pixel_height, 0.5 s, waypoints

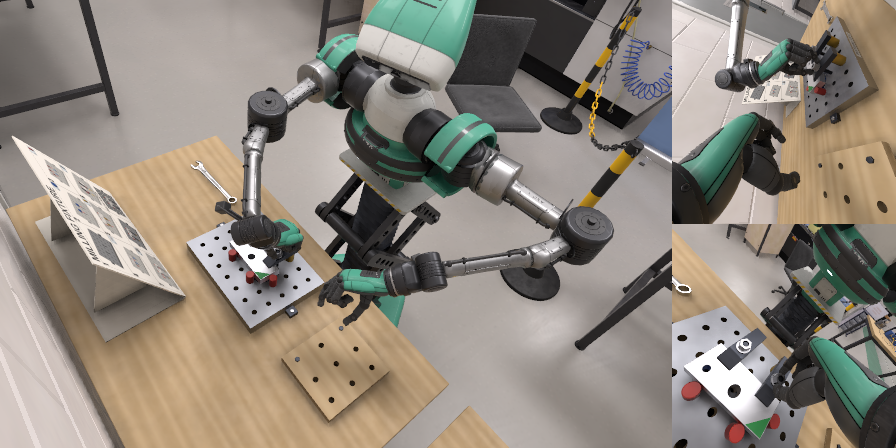R -16 878 663, 2 100 3, 59 -3 81, 6, tips 14 32 125, 15 62 125, 6 43 74, -10 41 66, -21 39 59. L 116 820 476, -42 82 -39, 86 22 -46, 32, tips 15 -14 124, 15 -79 125, 6 -44 74, -10 -40 66, -21 -39 60. Base. Camera 970, 11 75 65, 99 -14 0

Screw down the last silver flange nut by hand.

R277250092501607504494t503521492i504482493m500500497r500500497l501501498 L334309150500500500499t500499500i500500500m500500500r500500500l500500500 B500500500
